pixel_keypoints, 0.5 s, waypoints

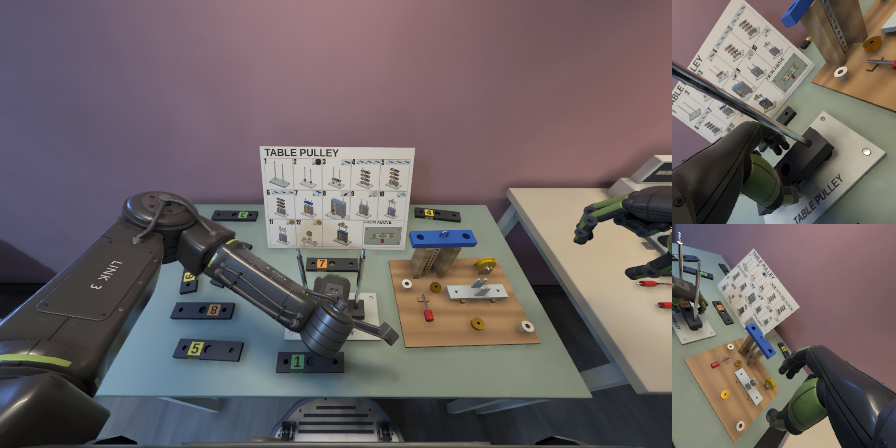R 398 41 364, -1 65 76, -42 -69 59, 53, tips 15 13 124, 23 80 125, 6 81 125, -10 41 66, -22 39 59. L -3 195 595, -12 60 79, -19 77 -61, 53, tips 15 -13 125, 24 -81 126, 7 -80 126, -10 -41 64, -21 -39 58. Base. Head 0 49. Camera 636, 0 -66 -75

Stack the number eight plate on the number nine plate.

R858447500801572496745512503t500500500i500500500m500500500r500499499l500500500 L505598409496656421503607427t500500500i500500500m500500500r500502502l500500501 B500500500
